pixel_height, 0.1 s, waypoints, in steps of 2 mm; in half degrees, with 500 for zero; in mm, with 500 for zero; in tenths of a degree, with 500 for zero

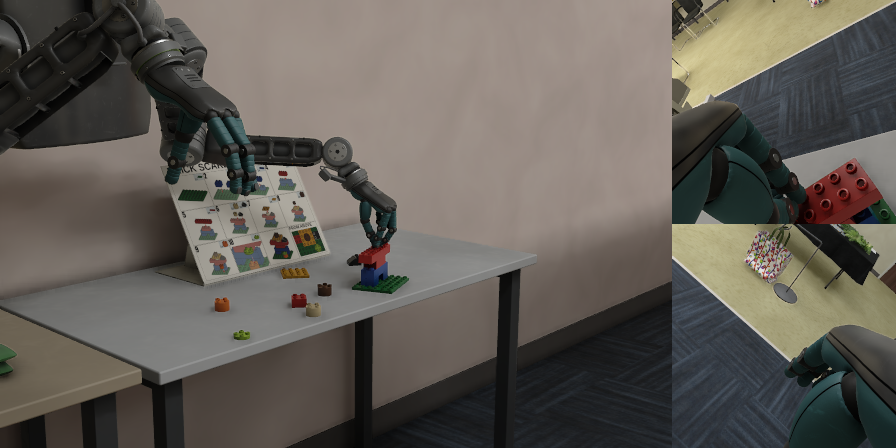R -153 170 1103, 0 100 0, 86 0 -52, 96, tips 15 -12 123, 21 106 124, 4 106 125, -13 107 122. L 94 465 2065, 0 100 0, -93 0 38, 0, tips 13 -40 123, 24 -48 125, 5 -50 125, -10 -42 60. Base. Camera 1308, 0 20 98, 100 0 0

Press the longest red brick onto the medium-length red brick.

R209178568 L374240421500501501500t500498499i501497501m500500500r500500500 B500500500
